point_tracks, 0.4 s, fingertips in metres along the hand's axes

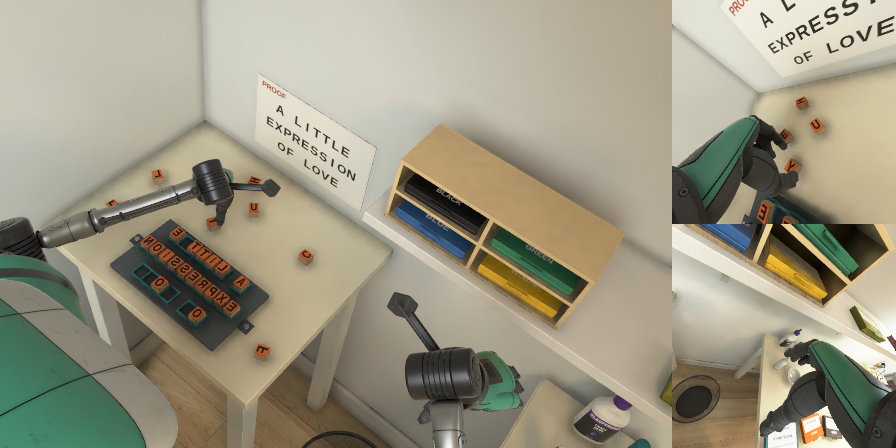R 169 236 858, -13 62 77, 87 -30 39, 96, tips 15 -12 123, 21 106 124, 4 106 125, -13 107 122, -28 104 102. L -232 -28 1281, -17 63 76, 7 78 -62, 22, tips 15 -21 125, 15 -72 126, 6 -44 74, -10 -40 66, -21 -40 59. Base. Camera 1060, 13 -62 -77
0: (488.8, 356.6, 0.765)
1: (425.3, 415.1, 0.836)
2: (493.7, 380.5, 0.881)
3 thumb: (0.015, -0.012, 0.123)
4 index: (0.021, 0.106, 0.124)
5 middle: (0.004, 0.106, 0.125)
6 ring: (-0.013, 0.107, 0.122)
7 little: (-0.028, 0.104, 0.102)
10: (221.9, 167.7, 1.190)
11: (219.6, 216.9, 1.268)
12: (220.6, 201.0, 1.295)
13 thumb: (0.015, -0.021, 0.125)
14 index: (0.015, -0.072, 0.126)
15 middle: (0.006, -0.044, 0.074)
16 ring: (-0.010, -0.040, 0.066)
17 little: (-0.021, -0.040, 0.059)
base: (0.000, 0.000, 0.000)

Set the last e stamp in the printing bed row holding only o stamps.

10: (232.2, 148.9, 1.248)
11: (222.3, 197.7, 1.320)
12: (218.3, 182.8, 1.344)
